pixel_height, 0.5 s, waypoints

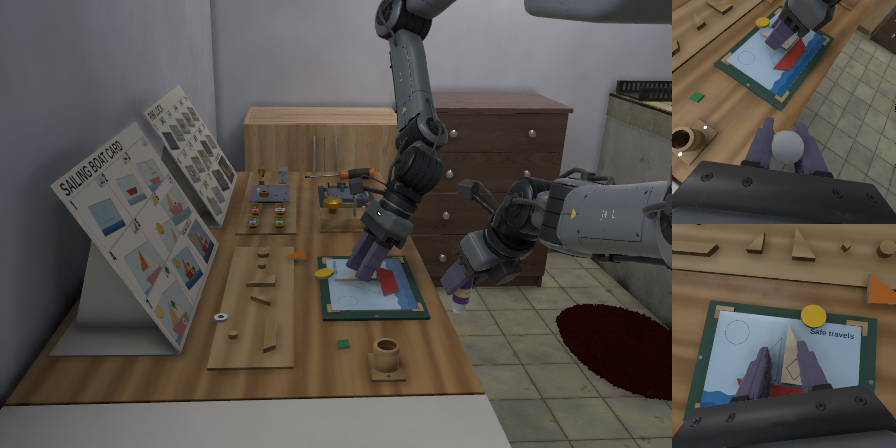R 52 472 1021, -48 87 -14, -35 -4 94, 35. L 198 411 850, -31 78 55, 87 0 49, 29. Base. Camera 508, 1 35 94, 100 -2 0

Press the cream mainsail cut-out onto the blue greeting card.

R363273028 L459280097500500500487
